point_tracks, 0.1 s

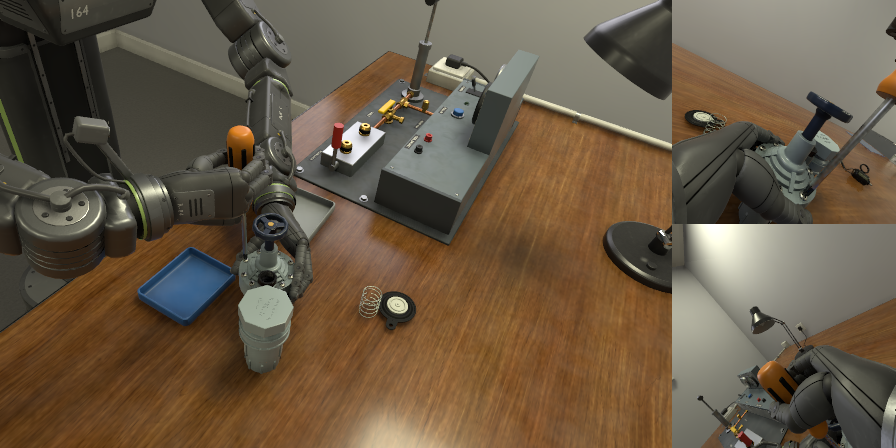R -103 -77 552, 23 -53 82, 97 22 -13, 9, tips 13 28 103, 19 50 104, 5 50 105, -8 35 50, -17 33 45. L -95 72 645, -43 77 -47, -90 -36 24, 72, tips 10 2 104, 18 -87 105, 3 -78 107, -11 -79 103, -23 -77 90. Camera 566, 12 -73 -67
0: (195.0, 207.7, 0.453)
1: (232.3, 151.9, 0.553)
2: (256.4, 157.0, 0.550)
3: (0.013, 0.028, 0.103)
4: (0.019, 0.050, 0.104)
5: (0.005, 0.050, 0.105)
6: (-0.008, 0.035, 0.050)
7: (-0.017, 0.033, 0.045)
10: (305.1, 208.9, 0.701)
11: (233.9, 264.6, 0.656)
12: (294.1, 291.4, 0.635)
13: (0.010, 0.002, 0.104)
14: (0.018, -0.087, 0.105)
15: (0.003, -0.078, 0.107)
16: (-0.011, -0.079, 0.103)
17: (-0.023, -0.077, 0.090)

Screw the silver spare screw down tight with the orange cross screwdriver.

0: (187.9, 209.6, 0.459)
1: (237.6, 155.8, 0.557)
2: (253.6, 160.0, 0.553)
3: (0.016, 0.055, 0.090)
4: (0.017, 0.037, 0.099)
5: (0.004, 0.035, 0.097)
6: (-0.008, 0.035, 0.048)
7: (-0.017, 0.034, 0.044)
10: (305.6, 209.4, 0.703)
11: (239.3, 267.2, 0.655)
12: (289.5, 289.7, 0.638)
13: (0.011, -0.019, 0.106)
14: (0.017, -0.079, 0.107)
15: (0.003, -0.065, 0.105)
16: (-0.010, -0.078, 0.103)
